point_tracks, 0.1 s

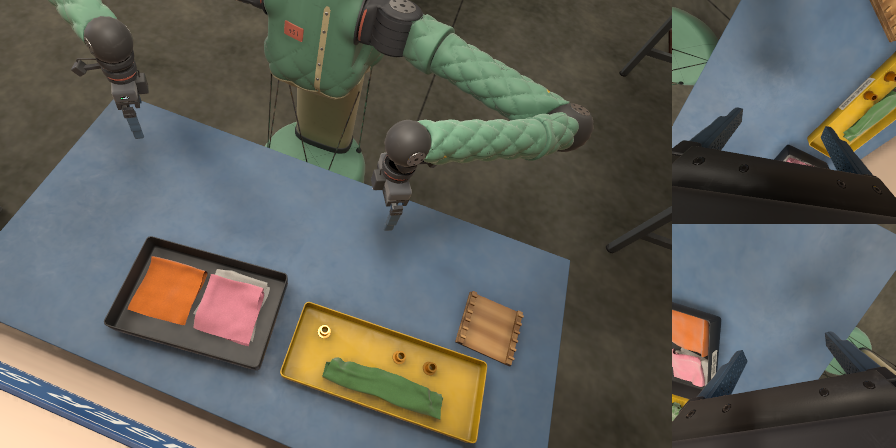R -488 -265 1032, -12 53 84, -27 -83 48, 110. L 112 -46 985, -12 52 84, 13 85 -51, 110. Base. Camera 1089, 9 -44 -89
0: (121.4, 74.7, 0.931)
1: (137.4, 134.3, 1.000)
2: (135.1, 96.7, 1.063)
10: (395.5, 171.1, 0.884)
11: (388.4, 227.0, 0.952)
12: (378.0, 181.0, 1.018)
base: (0.000, 0.000, 0.000)

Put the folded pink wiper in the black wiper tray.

done
